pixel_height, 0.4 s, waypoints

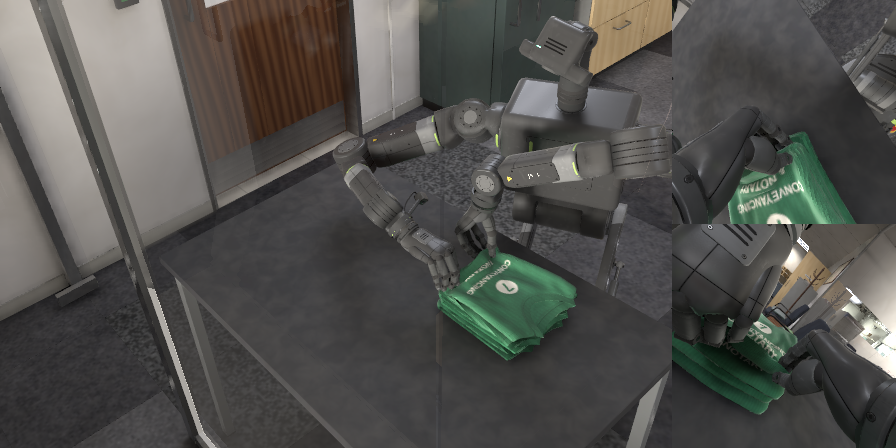R 165 1067 1132, 32 89 -33, 63 -46 -62, 1, tips 19 38 125, 21 55 127, 5 52 126, -13 47 122, -27 49 109. L 264 1070 1228, 32 89 -33, 65 -45 -61, 3, tips 10 -33 125, 22 -50 125, 4 -52 126, -13 -48 122, -28 -49 110. Base. Camera 1152, -5 62 79, 100 9 0

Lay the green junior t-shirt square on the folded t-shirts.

R449277089501500500499t501534483i498476489m500490494r500500500l500500500 L486247088500500500497t510462483i497519490m501512494r501505498l500499500 B500500500
